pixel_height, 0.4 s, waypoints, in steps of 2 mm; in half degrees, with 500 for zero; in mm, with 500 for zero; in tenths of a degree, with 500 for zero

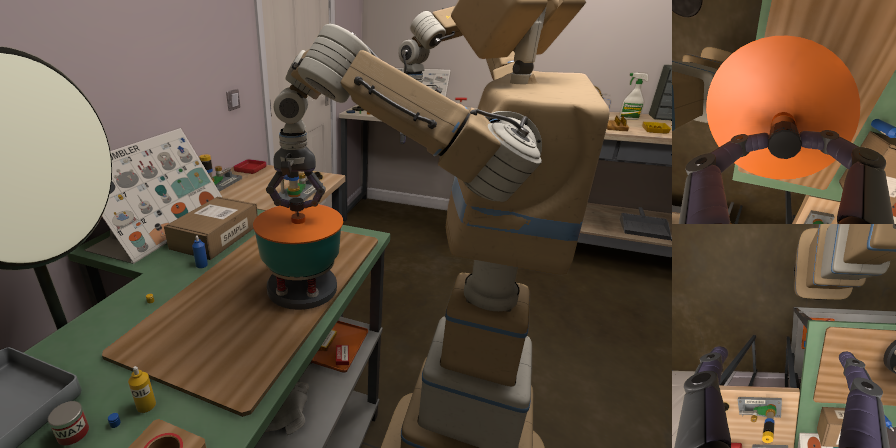R 222 339 1307, 0 100 0, -40 0 -92, 126, tips 0 -74 146, 0 74 147. L -96 406 901, 0 100 0, -100 0 10, 28, tips 0 23 129, 0 -21 130. Base. Camera 1495, -1 45 90, 100 1 0

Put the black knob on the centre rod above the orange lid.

R408132578 L297211539500500500485t500493497i500511496 B500500500
